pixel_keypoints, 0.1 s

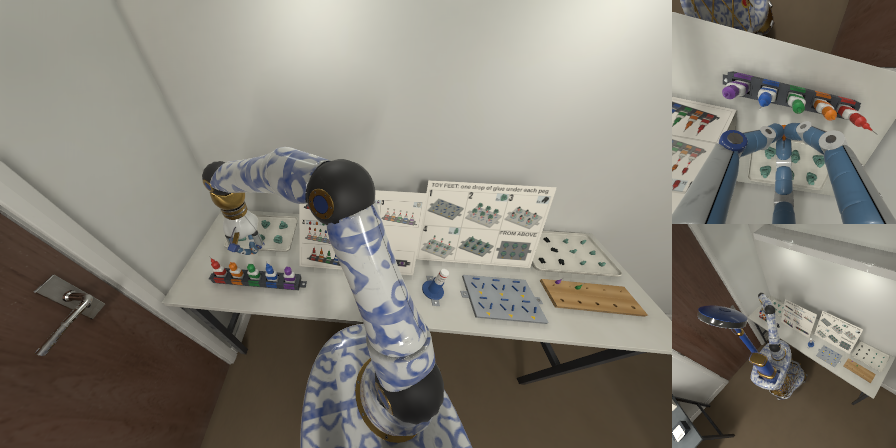R -256 76 678, 0 71 71, -93 -27 27, 3, tips 0 -9 146, 8 4 146, -9 5 145. Base. Camera 1508, 0 -69 -73

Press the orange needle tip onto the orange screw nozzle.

R387496518403539519399536515t500504498i495498497m505497497
